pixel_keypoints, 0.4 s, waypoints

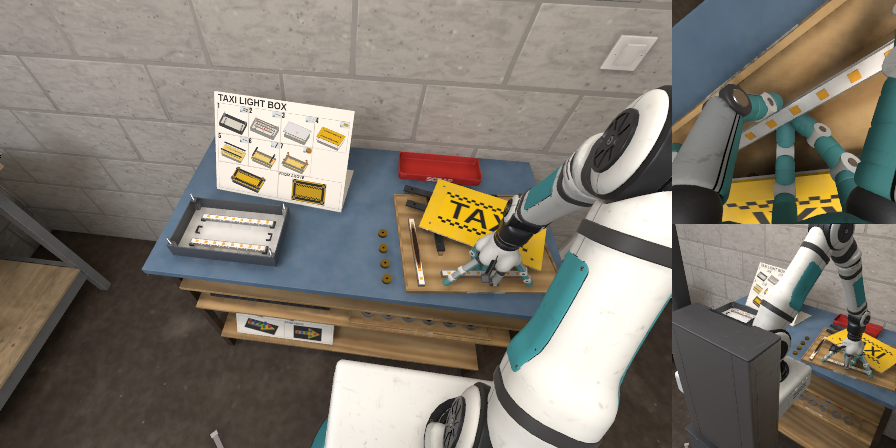R 393 129 872, 1 60 80, 1 -80 60, 14, tips 0 -16 146, 107 -35 134, 8 13 146, -7 13 146, -106 -35 135. Base. Head 8 53. Camera 796, 0 -60 -80

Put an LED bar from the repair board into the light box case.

R662514450645559461642549452t500518489i490503507m492487491r506485491l507502506 B500500500 E500500
